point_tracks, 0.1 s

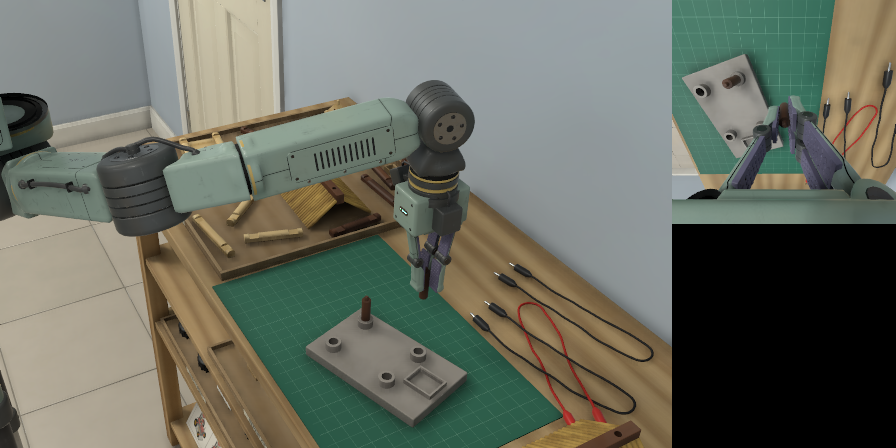R 122 72 1107, -1 83 56, 88 -26 40, 10. Base. Camera 779, 1 -83 -56
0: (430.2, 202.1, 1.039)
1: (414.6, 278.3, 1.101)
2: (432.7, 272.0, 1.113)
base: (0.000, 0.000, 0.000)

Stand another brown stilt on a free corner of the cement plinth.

0: (428.8, 224.1, 1.002)
1: (415.7, 300.8, 1.066)
2: (428.3, 296.4, 1.074)
